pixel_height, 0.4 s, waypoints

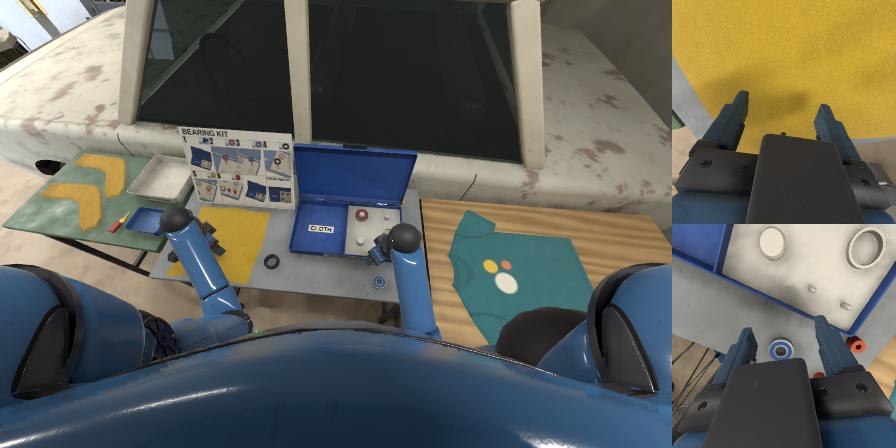R 139 696 277, -10 98 19, 87 -1 49, 69. L -441 730 336, -10 98 15, 79 17 -59, 78. Base. Head 0 60. Camera 793, 0 87 50, 100 0 0

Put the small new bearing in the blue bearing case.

R381276076495500498500 L212244063 B500500500
